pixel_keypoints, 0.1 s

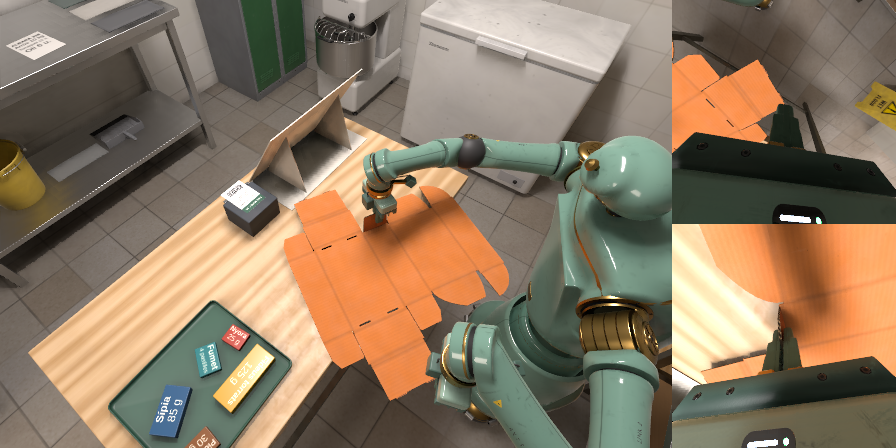R 122 -19 1058, 6 57 82, 42 73 -54, 2. L 199 303 692, -1 58 82, -29 78 -56, 0. Base. Camera 911, 0 -59 -81

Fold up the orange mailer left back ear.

R536447502534485500537489505 L621712500 B500500500
